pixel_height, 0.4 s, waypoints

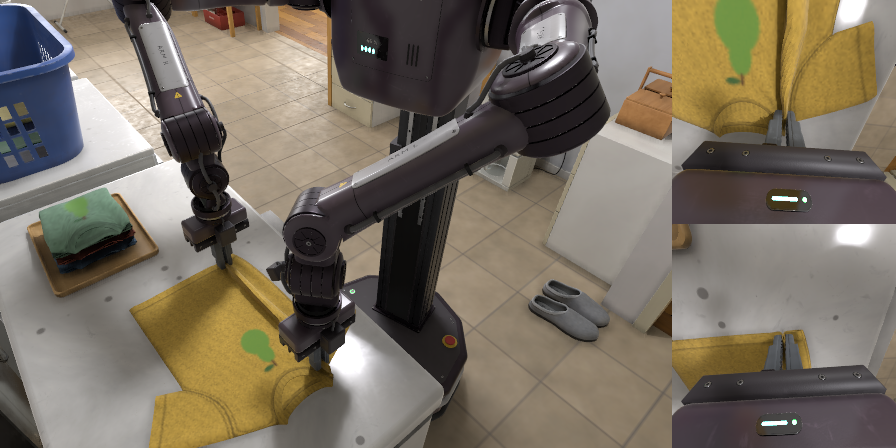R -222 650 632, -1 100 0, 75 1 66, 5. L -27 651 411, 0 100 0, 76 0 65, 6. Base. Camera 665, 0 66 75, 100 0 0

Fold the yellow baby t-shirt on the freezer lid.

R223260013500500500495 L318359013500500500494 B500500500
